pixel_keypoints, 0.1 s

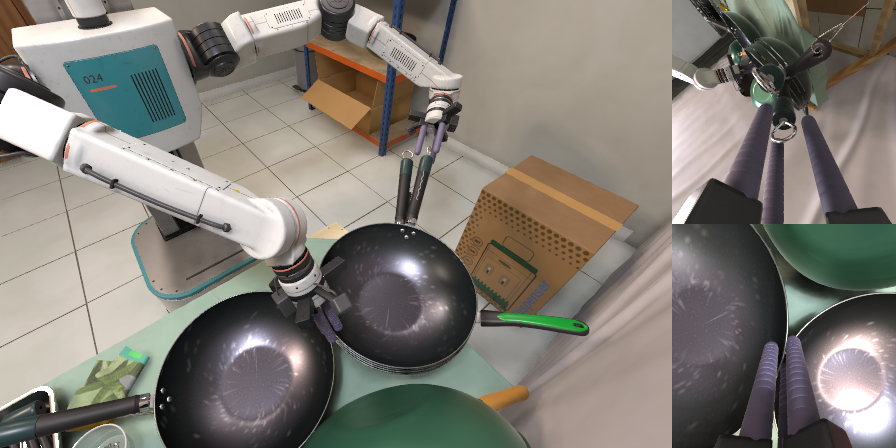R -9 199 567, 35 80 48, 4 50 -86, 13. L 246 -186 805, -31 88 -35, 51 46 72, 41. Camera 668, -1 -68 -73

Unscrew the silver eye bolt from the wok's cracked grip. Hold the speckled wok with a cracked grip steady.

R470590504494651494494664513 L599343499598404490583385510
